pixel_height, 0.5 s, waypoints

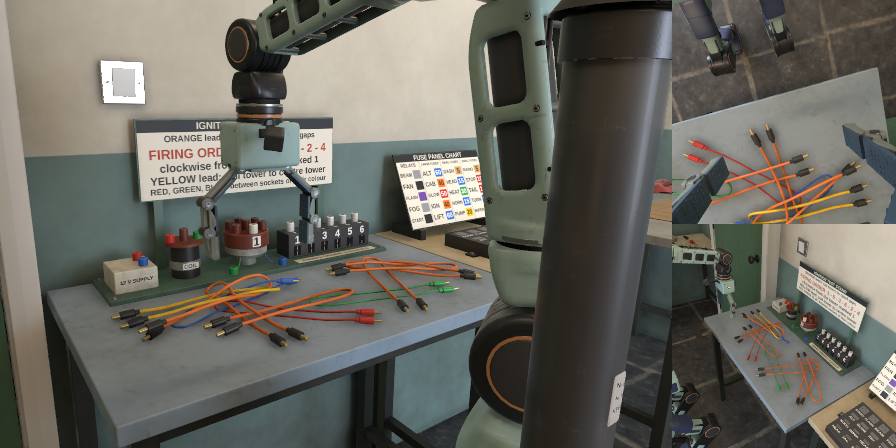R -104 214 728, 0 100 0, -81 0 -58, 138. Base. Camera 387, 0 23 97, 100 -2 0

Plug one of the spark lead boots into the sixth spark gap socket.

R261249172 B518474500
